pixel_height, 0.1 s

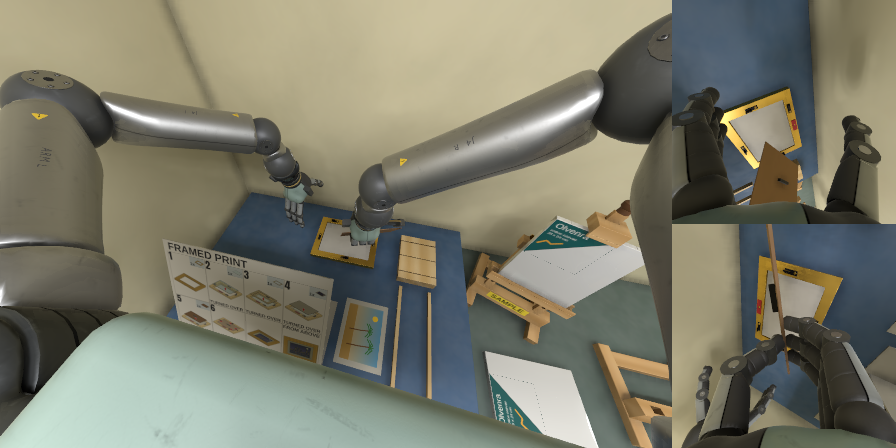R 71 542 392, -1 91 43, 6 43 -90, 0, tips 0 -7 144, 23 7 146, 0 8 146, -23 8 146. L -94 560 524, 19 94 29, 50 -34 80, 126, tips 0 79 142, 23 -78 144, 0 -78 144, -23 -78 144. Base. Head 15 52. Camera 708, 0 79 61, 100 0 0

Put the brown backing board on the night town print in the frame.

R358230165500497500500t500521488i500482490m500487493r500486493 L307202148501503500500t500500500i500500500m500500500r500500500 B500500500 E500500
